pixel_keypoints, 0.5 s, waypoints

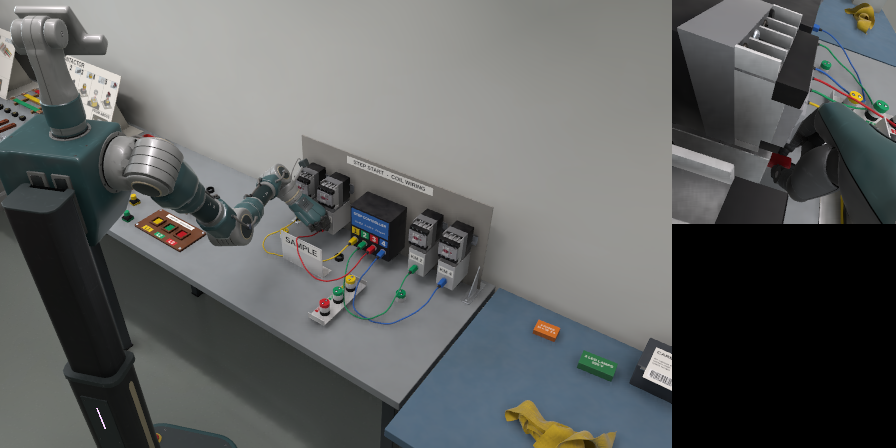R -41 7 1936, 27 57 78, 74 39 -54, 1, tips 14 37 123, 16 60 126, 7 45 62, -10 44 56, -22 42 50. Base. Camera 1255, -2 -80 -61

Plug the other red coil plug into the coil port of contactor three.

R475466501484498500487501503t505525489i506471486m500500500r500500499l501501500 B500500500
